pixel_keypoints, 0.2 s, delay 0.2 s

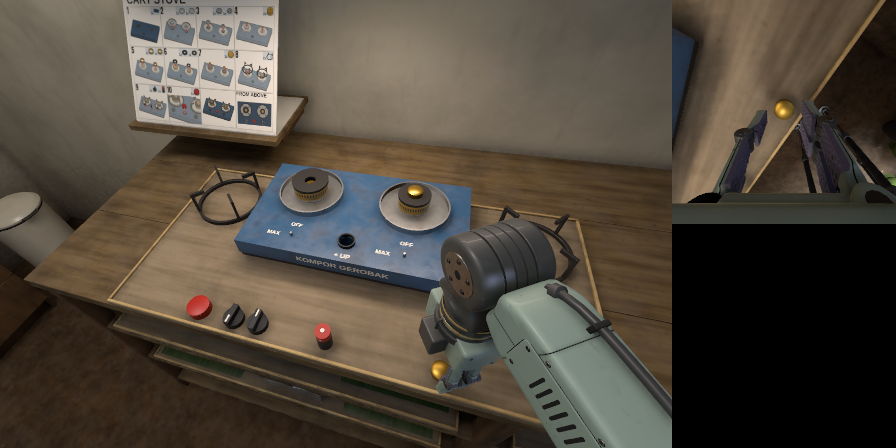R 157 198 466, 8 67 74, 23 71 -66, 43. Base. Camera 554, -8 -67 -74

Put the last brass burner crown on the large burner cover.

R623655520598678512616739520 B500500500
